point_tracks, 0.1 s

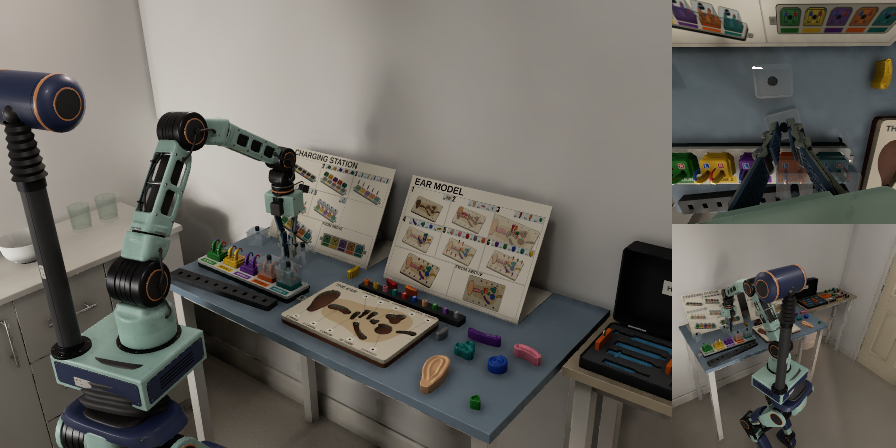R -138 75 2025, 6 91 40, 89 13 -43, 13. Base. Camera 935, -5 -92 -40
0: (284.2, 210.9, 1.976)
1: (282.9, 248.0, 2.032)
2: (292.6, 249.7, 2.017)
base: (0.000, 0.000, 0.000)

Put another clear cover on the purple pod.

0: (284.0, 209.3, 1.974)
1: (284.6, 246.8, 2.027)
2: (290.6, 247.8, 2.018)
